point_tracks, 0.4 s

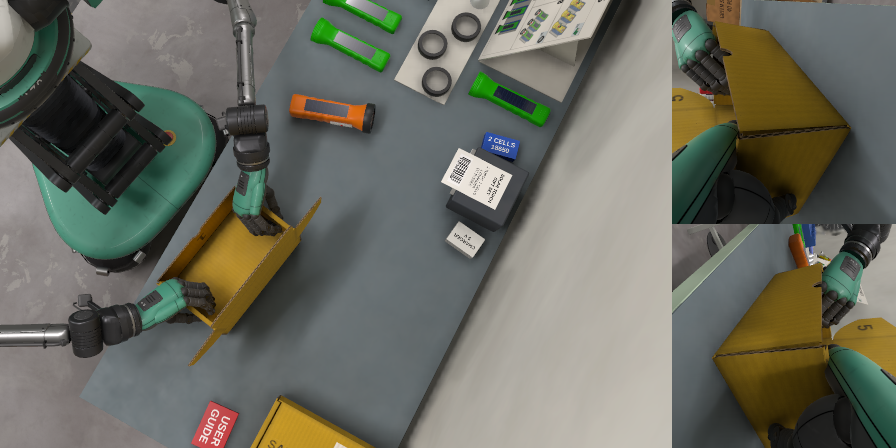R -259 162 1297, 59 37 72, 54 -84 -1, 14, tips 12 32 124, 21 60 125, 4 62 124, -12 60 121, -27 62 109. L -121 -9 1328, 54 49 68, 60 -79 9, 4, tips 11 -38 123, 20 -57 124, 4 -57 123, -13 -57 121, -26 -57 109. Base. Camera 1339, 0 -17 -99
0: (149.5, 289.4, 1.211)
1: (194.2, 315.8, 1.297)
2: (203.8, 300.6, 1.297)
3: (0.012, 0.032, 0.124)
4: (0.021, 0.060, 0.125)
5: (0.004, 0.062, 0.124)
6: (-0.012, 0.060, 0.121)
7: (-0.027, 0.062, 0.109)
10: (233.1, 185.6, 1.247)
11: (276.4, 213.5, 1.330)
12: (269.0, 223.0, 1.327)
13: (0.011, -0.038, 0.123)
14: (0.020, -0.057, 0.124)
15: (0.004, -0.057, 0.123)
16: (-0.013, -0.057, 0.121)
17: (-0.026, -0.057, 0.109)
base: (0.000, 0.000, 0.000)

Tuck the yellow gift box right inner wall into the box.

0: (149.8, 286.9, 1.208)
1: (195.3, 313.7, 1.292)
2: (201.3, 304.9, 1.293)
3: (0.019, 0.069, 0.105)
4: (0.020, 0.043, 0.117)
5: (0.004, 0.054, 0.121)
6: (-0.012, 0.056, 0.120)
7: (-0.027, 0.063, 0.109)
10: (236.1, 187.5, 1.254)
11: (278.3, 215.2, 1.338)
12: (271.9, 223.4, 1.336)
13: (0.020, -0.073, 0.104)
14: (0.020, -0.040, 0.117)
15: (0.005, -0.051, 0.120)
16: (-0.012, -0.052, 0.119)
